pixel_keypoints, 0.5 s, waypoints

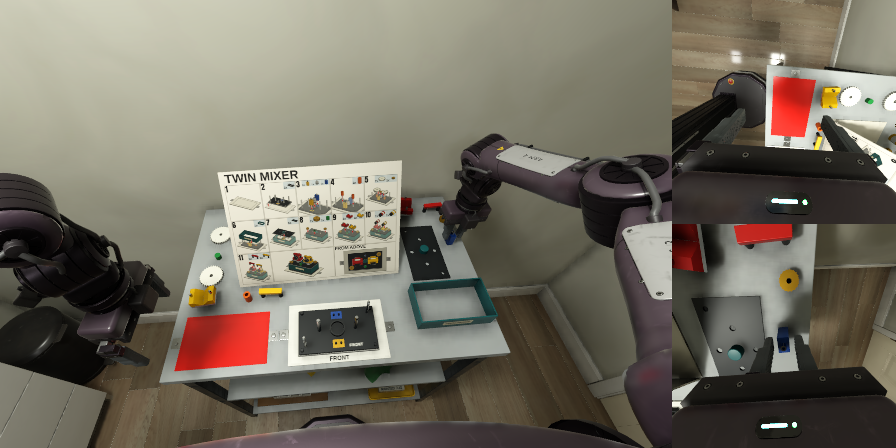R 331 28 819, -1 63 78, 99 -10 9, 30. L -322 174 504, 0 63 78, -8 -77 63, 110. Base. Head -4 51. Camera 694, 0 -63 -78

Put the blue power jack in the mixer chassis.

R630467493611511495619511492 L275602500 B500500500
